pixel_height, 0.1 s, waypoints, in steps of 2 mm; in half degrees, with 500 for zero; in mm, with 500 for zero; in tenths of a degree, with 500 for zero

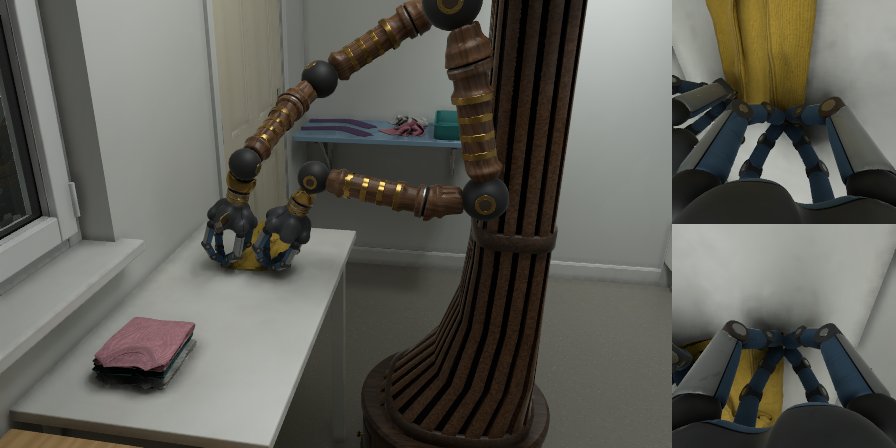R -312 699 1452, -28 96 4, -53 -18 83, 9, tips 0 -16 173, 11 0 170, 0 13 171, -13 1 171. L -185 697 1425, -45 88 12, 75 30 58, 9, tips 0 16 173, 12 0 171, 0 -12 171, -13 0 171. Base. Camera 1521, 0 38 92, 100 1 0

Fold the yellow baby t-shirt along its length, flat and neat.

R224258411500500499491t500503499i496500499m500497498r505499498 L269261412498500500491t500496499i497500499m500504498r504500498 B500501500
